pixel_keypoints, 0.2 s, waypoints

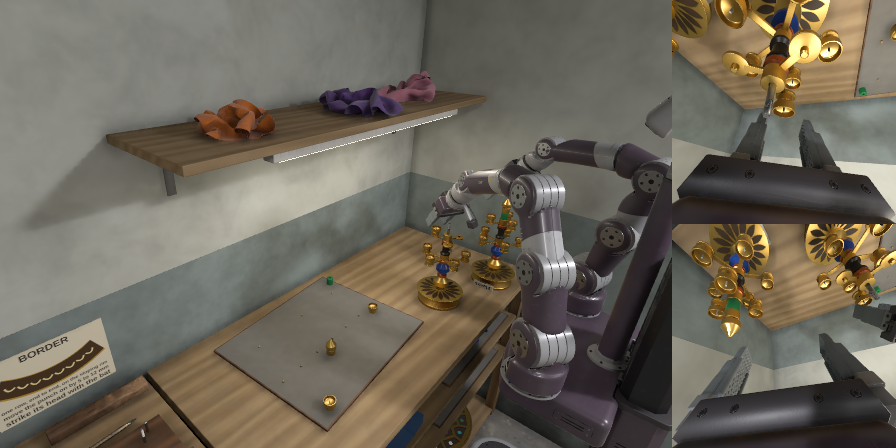R 532 -106 1325, -35 49 80, -83 22 -50, 94. L 331 -11 1325, -24 47 85, -93 14 -34, 45. Base. Camera 843, 2 -90 -43

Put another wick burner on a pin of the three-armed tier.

R686418500 L615464480588496480604491482
